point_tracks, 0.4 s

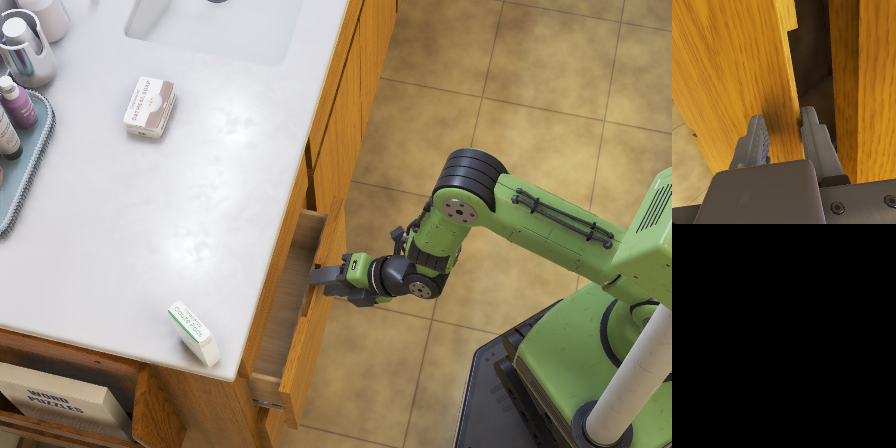R -21 101 1854, -75 11 66, -62 -47 -63, 31. Camera 2283, -3 -44 -90
0: (376.8, 276.5, 1.776)
1: (332.2, 288.1, 1.870)
2: (313.8, 275.1, 1.838)

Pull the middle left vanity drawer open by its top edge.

0: (418.7, 279.5, 1.746)
1: (389.2, 299.1, 1.854)
2: (366.6, 288.1, 1.835)
